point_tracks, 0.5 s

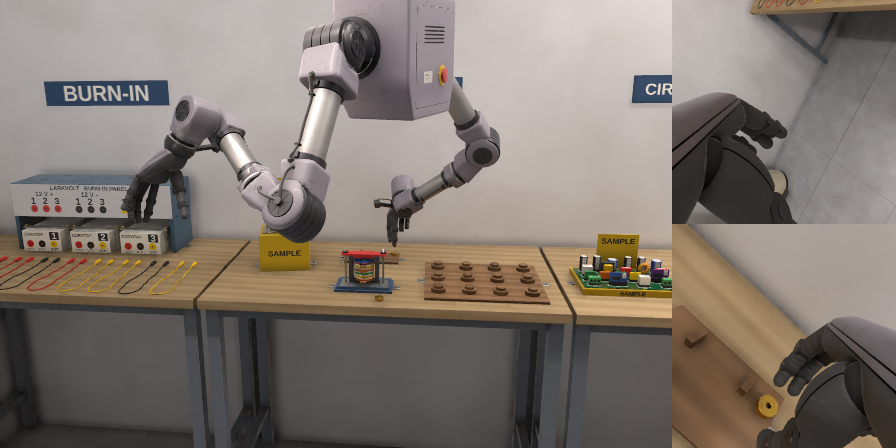R 192 55 2205, 1 97 25, -3 -25 97, 40, tips 15 19 124, 23 74 125, 5 74 125, -11 40 65, -27 38 59. L -363 -18 1386, 2 100 -7, 88 -5 -48, 96, tips 15 12 123, 26 -105 124, 5 -106 125, -16 -106 122, -40 -102 103. Base. Camera 686, -2 -97 -26
0: (393.0, 204.3, 2.175)
1: (393.5, 241.9, 2.176)
2: (391.4, 236.9, 2.234)
3: (0.015, 0.019, 0.124)
4: (0.023, 0.074, 0.125)
5: (0.005, 0.074, 0.125)
6: (-0.011, 0.040, 0.065)
7: (-0.027, 0.038, 0.059)
10: (161.7, 157.7, 1.395)
11: (183.2, 212.7, 1.359)
12: (141.7, 216.0, 1.414)
13: (0.015, 0.012, 0.123)
14: (0.026, -0.105, 0.124)
15: (0.005, -0.106, 0.125)
16: (-0.016, -0.106, 0.122)
17: (-0.040, -0.102, 0.103)
base: (0.000, 0.000, 0.000)

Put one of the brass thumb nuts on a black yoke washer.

0: (393.3, 210.7, 2.202)
1: (392.7, 248.0, 2.202)
2: (393.7, 242.6, 2.262)
3: (0.015, 0.018, 0.124)
4: (0.023, 0.076, 0.125)
5: (0.005, 0.076, 0.124)
6: (-0.011, 0.040, 0.067)
7: (-0.027, 0.038, 0.060)
10: (161.8, 157.8, 1.395)
11: (183.4, 212.7, 1.359)
12: (141.9, 216.1, 1.414)
